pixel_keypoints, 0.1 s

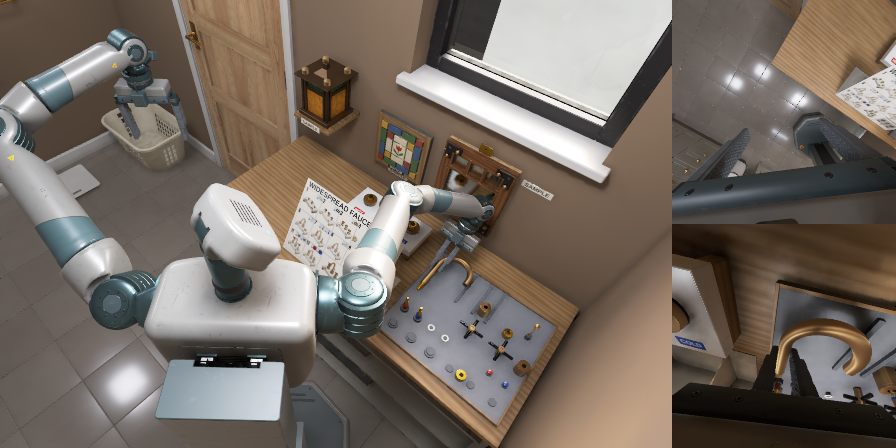R 364 150 1466, -44 78 43, 75 59 -30, 22. L -505 -259 1179, -2 63 78, 100 3 1, 128. Base. Camera 1279, 2 -63 -78

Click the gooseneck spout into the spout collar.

R612506475596543486602547491 L310311500351366500300364500 B500500500
